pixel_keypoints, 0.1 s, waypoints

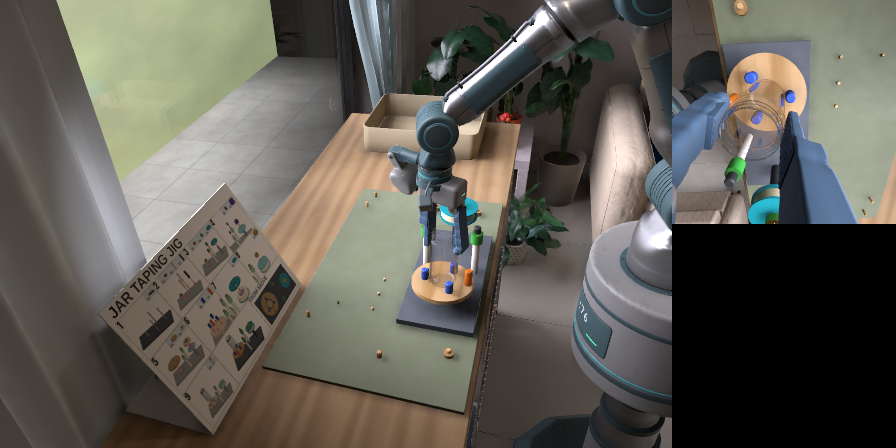R 197 30 1132, 7 82 57, -78 -31 54, 55. Base. Camera 856, -8 -82 -57

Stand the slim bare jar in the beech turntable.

R595446501609529504581513499 B500500500
